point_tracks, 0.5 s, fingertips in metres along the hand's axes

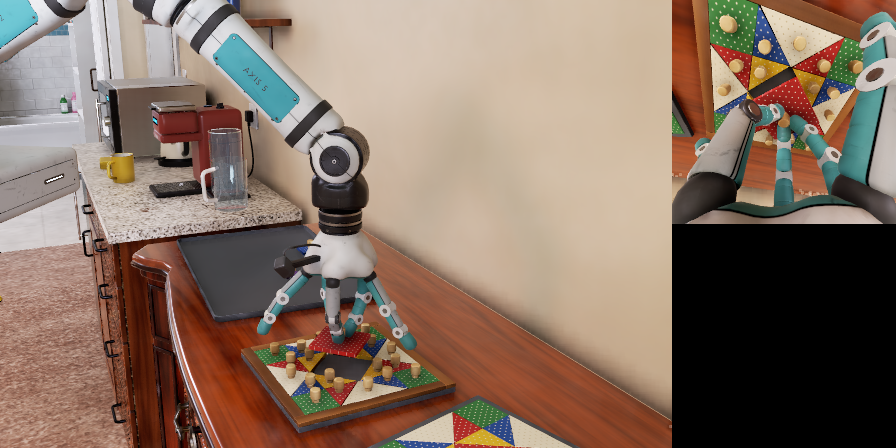R 7 150 1027, 0 96 28, 22 -28 93, 10, tips 0 -13 147, 103 -34 136, 8 11 147, -7 11 147, -103 -34 138. Camera 499, -1 -96 -28
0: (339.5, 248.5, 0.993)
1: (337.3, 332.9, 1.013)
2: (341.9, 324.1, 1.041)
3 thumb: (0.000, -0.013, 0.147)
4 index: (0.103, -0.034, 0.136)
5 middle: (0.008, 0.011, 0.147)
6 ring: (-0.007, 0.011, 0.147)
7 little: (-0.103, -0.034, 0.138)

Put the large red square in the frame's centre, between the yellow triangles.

0: (341.2, 255.4, 0.993)
1: (340.3, 338.3, 1.017)
2: (343.5, 332.4, 1.036)
3 thumb: (0.000, -0.010, 0.145)
4 index: (0.103, -0.033, 0.136)
5 middle: (0.006, 0.008, 0.145)
6 ring: (-0.006, 0.008, 0.145)
7 little: (-0.107, -0.035, 0.133)
